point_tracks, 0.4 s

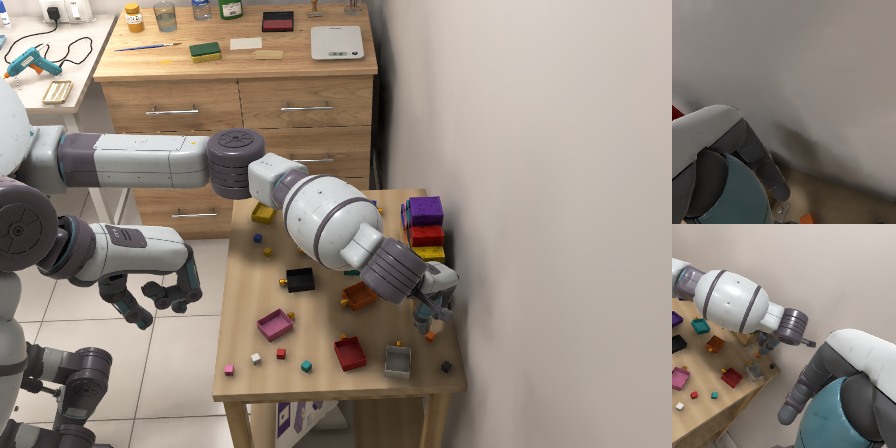R -217 105 799, 1 72 69, 89 -32 33, 11, tips 21 35 153, 23 80 154, 9 54 92. L 180 180 1223, 0 72 69, -61 55 -57, 11, tips 21 -36 153, 23 -80 155, 9 -54 93. Base. Camera 1834, -1 -72 -69
0: (139.1, 240.0, 0.716)
1: (147.9, 312.6, 0.794)
2: (172.5, 303.3, 0.804)
3: (0.021, 0.035, 0.153)
4: (0.023, 0.080, 0.154)
5: (0.009, 0.054, 0.092)
10: (436.1, 275.4, 1.140)
11: (425.3, 322.7, 1.215)
12: (433.8, 312.5, 1.232)
13: (0.021, -0.036, 0.153)
14: (0.023, -0.080, 0.155)
15: (0.009, -0.054, 0.093)
base: (0.000, 0.000, 0.000)

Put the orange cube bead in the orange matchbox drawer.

0: (138.3, 239.9, 0.716)
1: (147.0, 312.4, 0.794)
2: (172.0, 303.1, 0.804)
3: (0.022, 0.035, 0.153)
10: (435.6, 277.6, 1.143)
11: (424.8, 324.6, 1.217)
12: (433.4, 314.3, 1.235)
13: (0.022, -0.036, 0.153)
